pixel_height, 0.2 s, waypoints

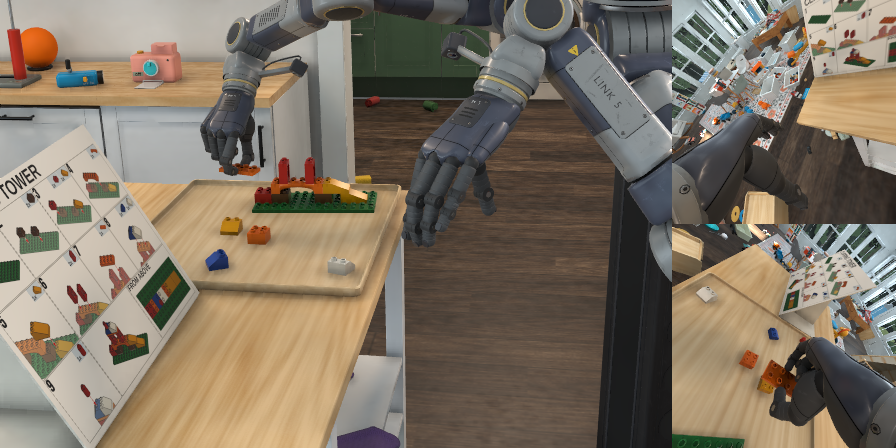R -186 510 1600, -1 100 -1, -33 -1 -95, 16, tips 18 25 107, 17 66 108, 6 45 63, -10 43 56, -22 42 51. L 115 385 1020, 0 100 0, 78 0 62, 96, tips 15 12 123, 21 -106 124, 4 -106 125, -13 -107 122, -28 -104 102. Base. Camera 617, -1 36 93, 100 4 0

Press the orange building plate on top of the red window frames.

R259158118500490499484t501517493i503482491m500500500r500500500l501499501 L450217231
